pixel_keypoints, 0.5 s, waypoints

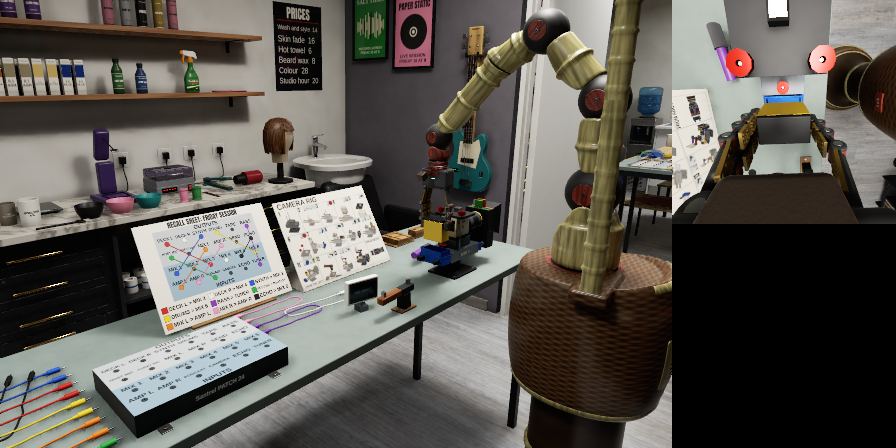R 327 -4 1605, 3 96 28, 70 18 -69, 69. Base. Camera 629, -1 -96 -27

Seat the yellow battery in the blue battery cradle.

R600447501588498499609504503 B500500500
